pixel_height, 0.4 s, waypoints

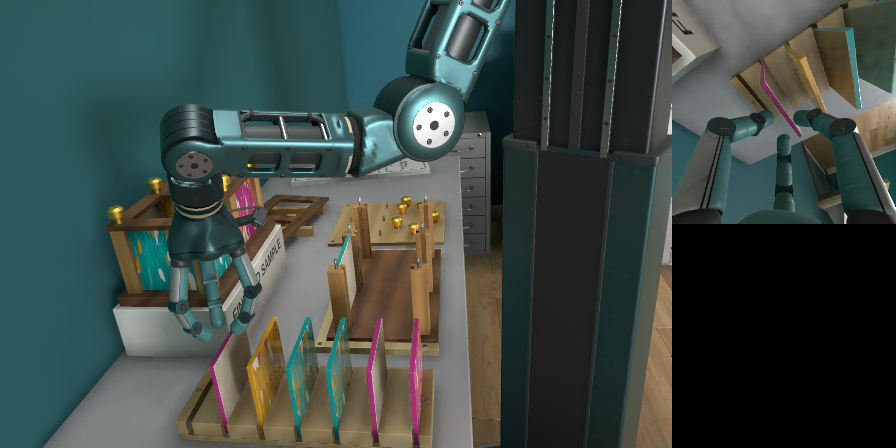R -192 385 597, 1 98 -21, 34 -20 -92, 28, tips 0 -22 153, 19 11 153, -19 11 153. Base. Camera 525, -4 40 91, 99 11 0

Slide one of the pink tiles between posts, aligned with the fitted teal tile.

R219325135499501500499t500501500i498499500m502500500 B500500500
